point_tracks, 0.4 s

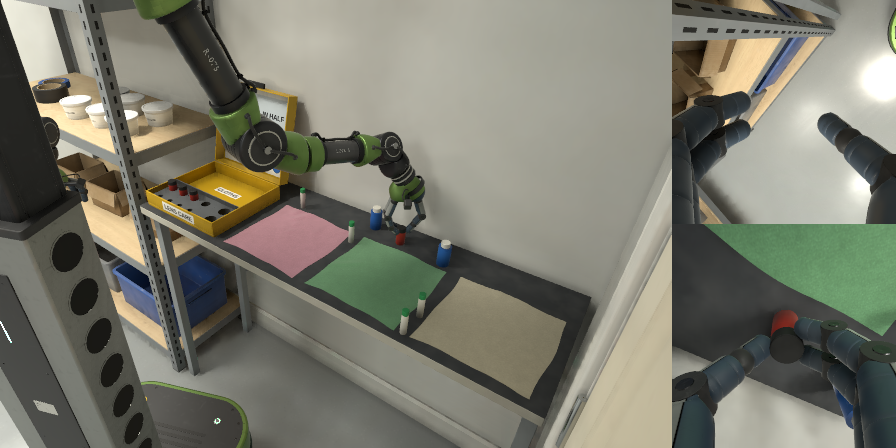R 177 9 1215, -2 84 55, -100 -3 0, 16, tips 0 -17 145, 12 16 147, -12 17 147. L -694 -43 1211, 2 48 88, -7 88 -48, 50, tips 0 34 145, 12 -32 147, -12 -32 147. Base. Camera 718, 2 -84 -54
0: (406.3, 186.8, 1.149)
1: (408.3, 226.6, 1.215)
2: (394.7, 226.2, 1.215)
3: (0.000, -0.017, 0.145)
4: (0.012, 0.016, 0.147)
5: (-0.012, 0.017, 0.147)
10: (48.6, 181.9, 1.106)
11: (69.7, 218.4, 1.195)
12: (78.7, 195.9, 1.228)
13: (0.000, 0.034, 0.145)
14: (0.012, -0.032, 0.147)
15: (-0.012, -0.032, 0.147)
base: (0.000, 0.000, 0.000)

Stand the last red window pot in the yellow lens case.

0: (406.5, 184.6, 1.146)
1: (405.7, 224.5, 1.212)
2: (397.7, 224.3, 1.212)
3: (0.000, -0.011, 0.144)
4: (0.012, 0.010, 0.145)
5: (-0.012, 0.012, 0.145)
10: (48.6, 181.9, 1.106)
11: (69.7, 218.5, 1.195)
12: (78.7, 195.9, 1.228)
14: (0.012, -0.033, 0.147)
15: (-0.012, -0.033, 0.147)
